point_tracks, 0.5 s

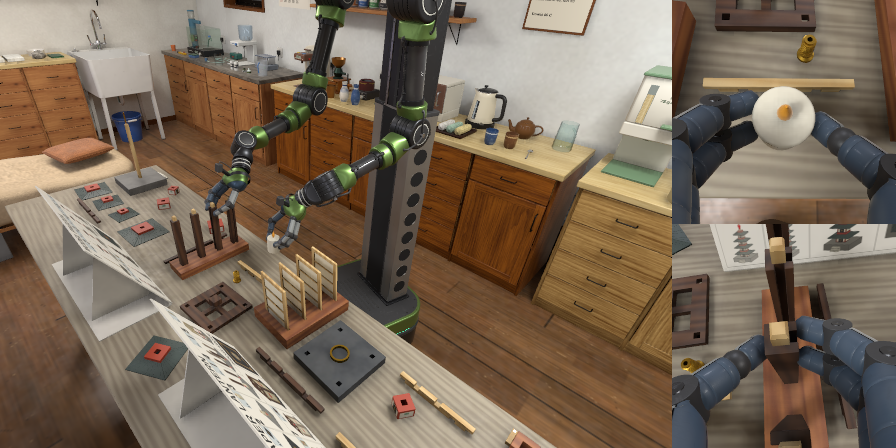R -378 -45 1198, -56 82 -9, -70 -41 59, 15, tips 0 -17 145, 12 15 146, -12 15 147. L -188 49 1178, -52 85 1, -67 -42 61, 32, tips 0 25 145, 12 -24 146, -12 -24 147. Base. Camera 795, 4 -84 -54
0: (235.9, 177.4, 1.209)
1: (216.3, 210.9, 1.188)
2: (210.5, 206.5, 1.209)
3: (0.000, -0.017, 0.145)
4: (0.012, 0.015, 0.146)
5: (-0.012, 0.015, 0.147)
10: (294.1, 205.6, 1.177)
11: (268.8, 235.3, 1.194)
12: (278.6, 242.9, 1.162)
13: (0.000, 0.025, 0.145)
14: (0.012, -0.024, 0.146)
15: (-0.012, -0.024, 0.147)
base: (0.000, 0.000, 0.000)

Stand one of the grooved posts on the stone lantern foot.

0: (233.0, 162.7, 1.196)
1: (211.9, 195.4, 1.179)
2: (208.5, 193.0, 1.191)
3: (0.000, -0.008, 0.142)
4: (0.012, 0.009, 0.144)
5: (-0.012, 0.009, 0.144)
10: (292.6, 195.3, 1.127)
11: (267.9, 227.7, 1.140)
12: (275.2, 233.2, 1.117)
13: (0.000, 0.018, 0.143)
14: (0.012, -0.019, 0.145)
15: (-0.012, -0.019, 0.145)
